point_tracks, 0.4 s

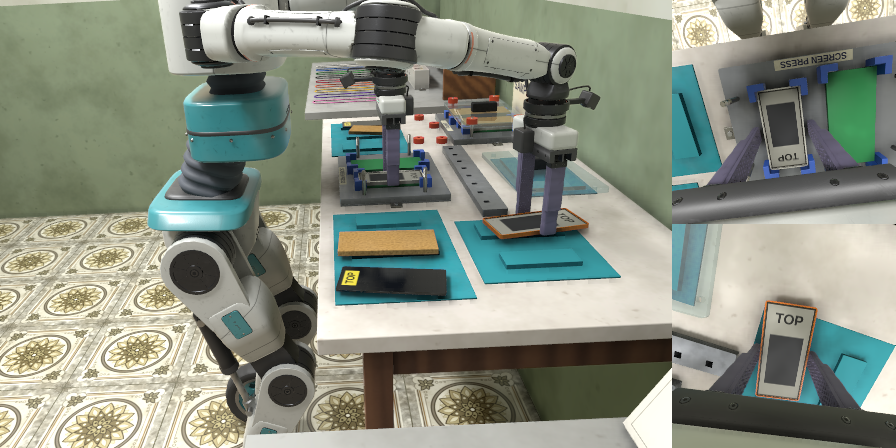R 343 -11 1026, 4 92 39, 19 38 -91, 76. L 115 -107 1247, 5 92 40, -2 -40 92, 76. Base. Camera 437, -5 -92 -40
0: (540.8, 149.1, 0.978)
1: (521.0, 206.6, 1.069)
2: (548.7, 227.3, 0.982)
10: (389.4, 115.0, 1.199)
11: (387.7, 164.6, 1.291)
12: (392.4, 179.3, 1.203)
base: (0.000, 0.000, 0.000)

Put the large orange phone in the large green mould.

0: (531.8, 111.8, 0.975)
1: (513.7, 173.1, 1.064)
2: (538.7, 190.0, 0.981)
10: (388.0, 86.6, 1.196)
11: (383.6, 138.6, 1.288)
12: (393.6, 151.0, 1.200)
